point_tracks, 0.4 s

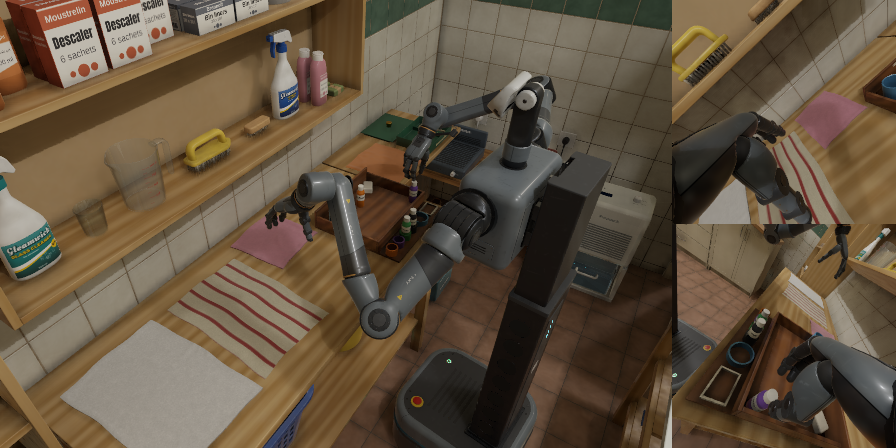R 295 -186 1851, 1 78 62, -69 45 -56, 38, tips 16 19 124, 26 74 125, 6 74 125, -13 40 67. L -118 12 1405, 0 78 62, 77 40 -51, 96, tips 17 13 122, 29 -106 123, 6 -107 125, -18 -107 121. Base. Camera 1969, 0 -78 -62
0: (418.7, 143.6, 1.776)
1: (420.2, 169.2, 1.868)
2: (410.7, 175.5, 1.835)
3: (0.016, 0.019, 0.124)
4: (0.026, 0.074, 0.125)
5: (0.006, 0.074, 0.125)
6: (-0.013, 0.040, 0.067)
10: (289.9, 192.0, 1.330)
11: (307.9, 236.0, 1.375)
12: (277.8, 219.2, 1.434)
13: (0.017, 0.013, 0.122)
14: (0.029, -0.106, 0.123)
15: (0.006, -0.107, 0.125)
16: (-0.018, -0.107, 0.121)
base: (0.000, 0.000, 0.000)

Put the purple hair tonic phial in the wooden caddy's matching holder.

0: (418.7, 144.6, 1.780)
1: (420.2, 170.0, 1.872)
2: (410.7, 176.4, 1.839)
10: (289.8, 192.2, 1.330)
11: (307.8, 236.1, 1.375)
12: (277.6, 219.3, 1.434)
